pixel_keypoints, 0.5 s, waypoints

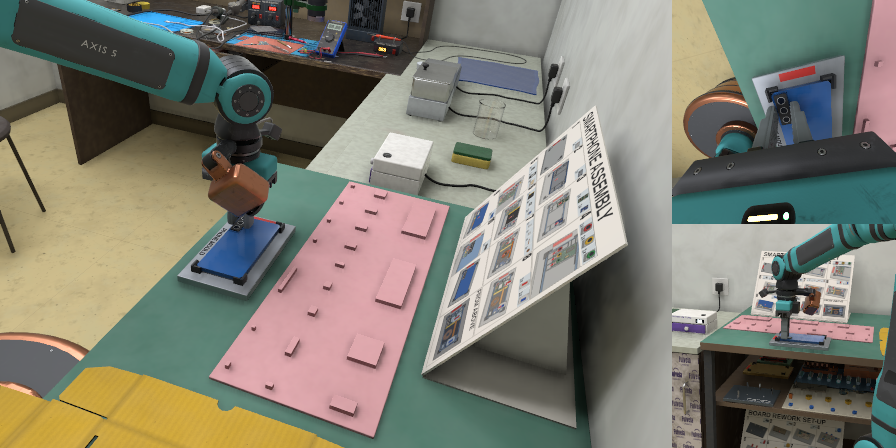R -163 -10 870, -9 83 55, 95 24 -20, 19. Camera 523, 9 -83 -55

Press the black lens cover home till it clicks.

R403391497394482497415490497
